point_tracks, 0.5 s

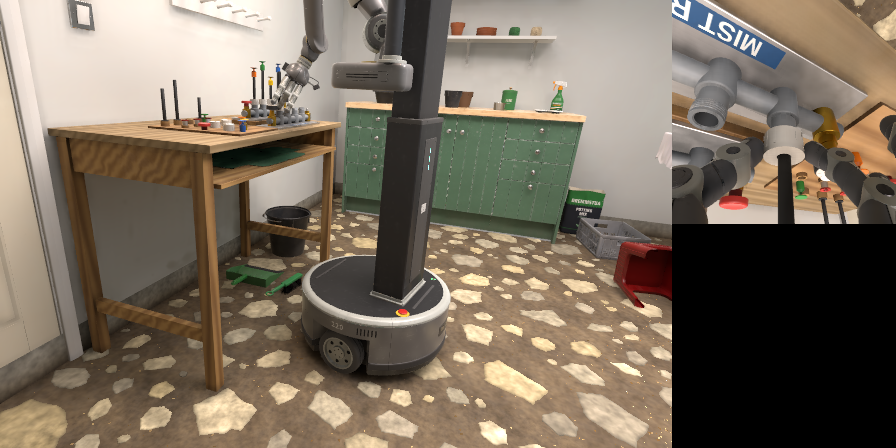R -227 -490 1637, -52 84 15, 16 27 -95, 34, tips 0 -30 175, 30 95 176, 0 28 178, -30 95 176. Base. Camera 999, 5 -95 -32
0: (294.5, 77.3, 1.618)
1: (279.4, 103.5, 1.662)
2: (279.8, 103.4, 1.611)
3: (0.000, -0.030, 0.175)
4: (0.030, 0.095, 0.176)
5: (0.000, 0.028, 0.178)
6: (-0.030, 0.095, 0.176)
base: (0.000, 0.000, 0.000)

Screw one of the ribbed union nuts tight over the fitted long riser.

0: (289.8, 77.0, 1.651)
1: (274.5, 103.1, 1.659)
2: (284.0, 103.3, 1.620)
3: (0.000, -0.033, 0.176)
4: (0.030, 0.109, 0.168)
5: (0.000, 0.032, 0.178)
6: (-0.030, 0.109, 0.169)
